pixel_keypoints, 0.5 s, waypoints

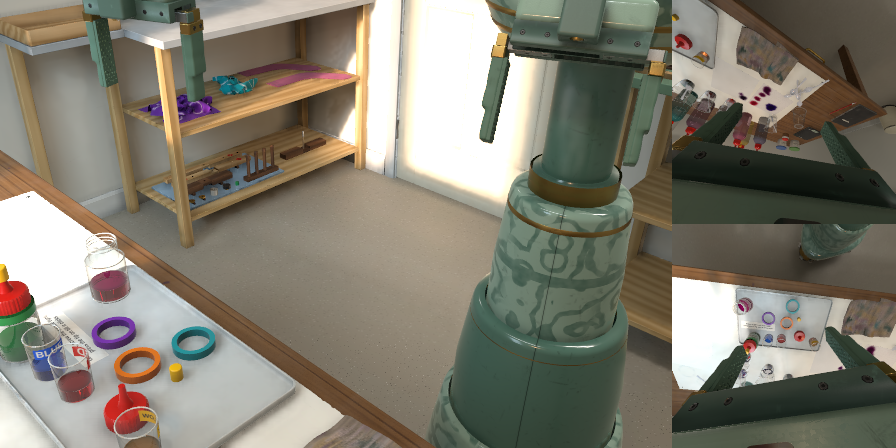R -207 -159 745, 0 87 50, 91 21 -36, 110. L 193 -74 581, -21 98 3, 91 21 -36, 110. Base. Camera 588, 0 -87 -50

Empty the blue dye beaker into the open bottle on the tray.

R298128501268275501362298501 L748170501797391501645355501 B496417453
